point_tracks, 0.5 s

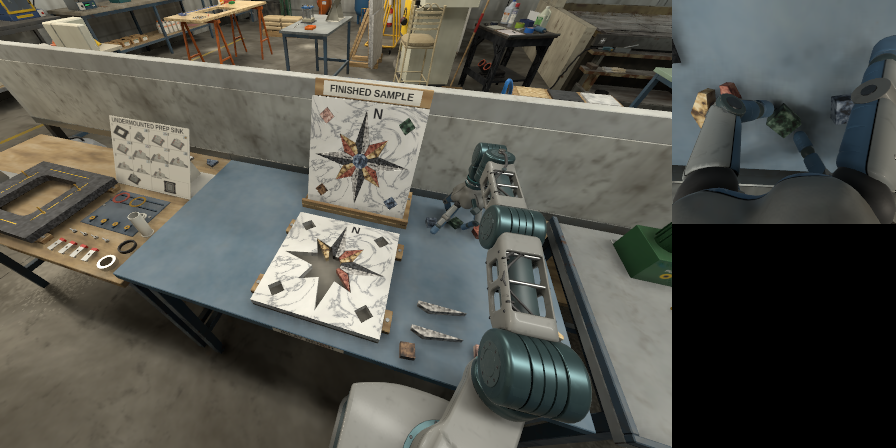R 433 -14 922, 0 68 73, -53 -62 58, 45, tips 0 -32 157, 123 0 139, 0 33 157, -124 0 138. Base. Camera 692, 0 -68 -73
0: (468.8, 193.3, 0.835)
1: (463.6, 224.7, 0.903)
2: (449.0, 213.6, 0.941)
3: (0.000, -0.032, 0.157)
4: (0.123, 0.000, 0.139)
5: (0.000, 0.033, 0.157)
6: (-0.124, 0.000, 0.138)
base: (0.000, 0.000, 0.000)

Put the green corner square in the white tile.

0: (469.0, 193.6, 0.836)
1: (461.7, 223.4, 0.910)
2: (451.1, 215.2, 0.937)
3: (0.000, -0.021, 0.157)
4: (0.123, 0.000, 0.138)
5: (0.000, 0.025, 0.157)
6: (-0.124, 0.000, 0.139)
